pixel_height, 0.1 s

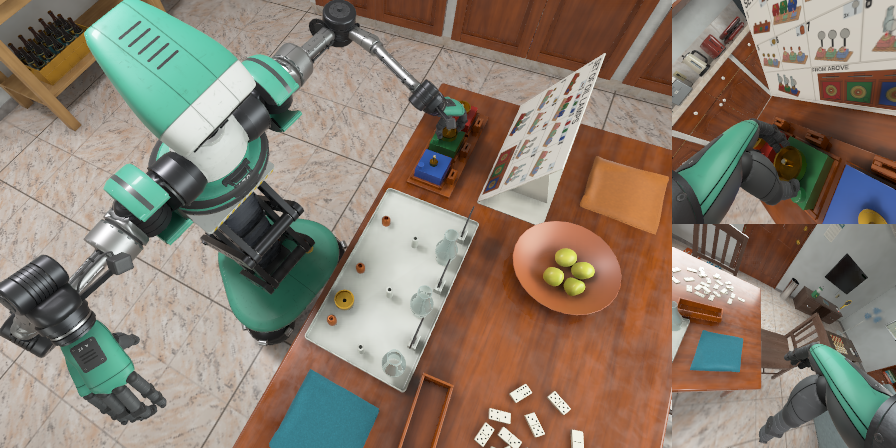R -378 657 98, -1 100 0, 53 1 -85, 96, tips 15 -12 123, 21 106 124, 4 106 125, -13 107 122, -28 104 102. L 247 1001 838, -1 100 1, -88 0 -48, 47, tips 14 -16 124, 24 -77 125, 6 -78 125, -10 -40 59, -21 -40 53. Base. Camera 1092, -9 88 47, 99 10 0

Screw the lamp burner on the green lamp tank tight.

R144370435t500500500i500500500r500500500 L448131090499554500485t502481497i499510499m500510498r500499498l500499498 B500500500
